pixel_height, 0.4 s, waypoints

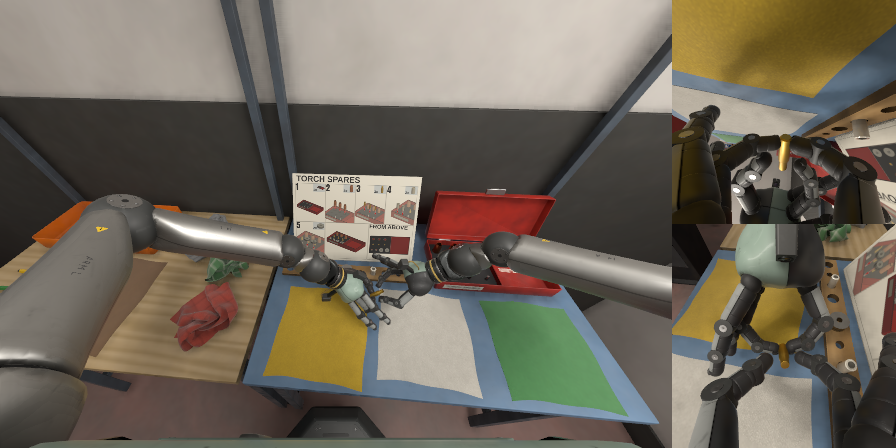R 132 590 316, -74 67 2, -6 -9 99, 24, tips 0 -22 145, 23 103 129, 0 20 147, -23 103 129. L 111 619 313, 70 71 2, -6 3 100, 8, tips 0 15 129, 23 -78 145, 0 -10 131, -23 -78 145. Base. Head 0 45. Camera 669, 0 71 70, 100 0 0

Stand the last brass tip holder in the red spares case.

R381290076500500500496t500503500i500500500m500497500r500500500 L373296050500500500492t500495498i500499500m500506496r500500500 B500500500
